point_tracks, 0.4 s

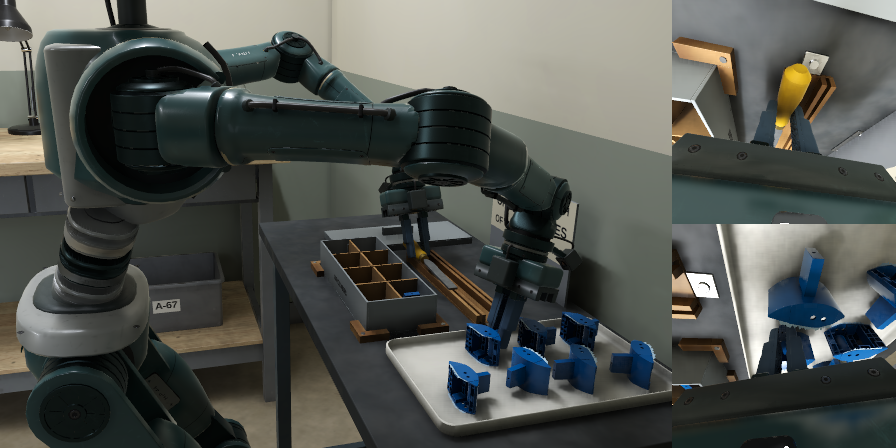R 228 161 907, -27 96 11, 57 25 -78, 8. L 159 52 1235, 14 99 -5, 97 -12 23, 18. Base. Camera 451, 1 -95 -30
0: (521.9, 256.0, 0.894)
1: (488.9, 332.8, 0.918)
2: (503.8, 340.3, 0.896)
10: (408.3, 188.4, 1.241)
11: (426.7, 248.4, 1.239)
12: (408.1, 251.1, 1.230)
base: (0.000, 0.000, 0.000)

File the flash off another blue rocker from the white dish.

0: (522.6, 247.5, 0.892)
1: (491.6, 325.8, 0.913)
2: (502.6, 331.1, 0.897)
10: (408.4, 190.4, 1.242)
11: (422.2, 251.0, 1.238)
12: (412.5, 252.4, 1.234)
